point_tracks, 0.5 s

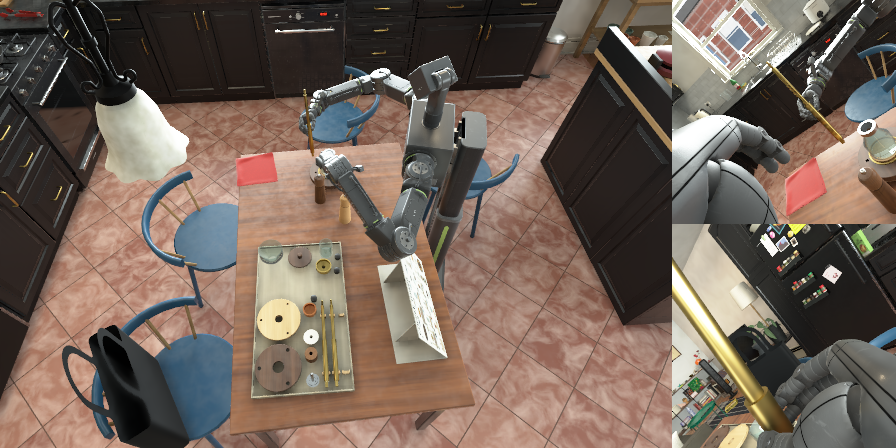R -118 -420 1776, 25 86 -44, -97 18 -18, 13, tips 13 26 104, 17 52 105, 4 52 106, -11 50 102, -23 49 92. L -24 -190 1402, -8 36 93, 32 89 -32, 67, tips 13 1 105, 20 -79 105, 6 -79 105, -9 -34 55, -18 -33 50. Base. Camera 1516, 0 -58 -81
0: (302.7, 108.4, 1.829)
1: (312.0, 127.7, 1.779)
2: (304.7, 128.8, 1.773)
3: (0.013, 0.026, 0.104)
4: (0.017, 0.052, 0.105)
5: (0.004, 0.052, 0.106)
6: (-0.011, 0.050, 0.102)
7: (-0.023, 0.049, 0.092)
10: (330.5, 150.4, 1.291)
11: (332.0, 179.3, 1.388)
12: (324.3, 158.2, 1.416)
13: (0.013, 0.001, 0.105)
14: (0.020, -0.079, 0.105)
15: (0.006, -0.079, 0.105)
16: (-0.009, -0.034, 0.055)
17: (-0.018, -0.033, 0.050)
base: (0.000, 0.000, 0.000)

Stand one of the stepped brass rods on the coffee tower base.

0: (305.9, 125.6, 1.924)
1: (313.1, 144.7, 1.872)
2: (308.9, 145.3, 1.868)
3: (0.014, 0.042, 0.098)
4: (0.017, 0.040, 0.101)
5: (0.004, 0.050, 0.105)
6: (-0.010, 0.047, 0.102)
10: (330.5, 150.3, 1.291)
11: (332.0, 179.2, 1.388)
12: (324.3, 158.2, 1.416)
14: (0.019, -0.079, 0.105)
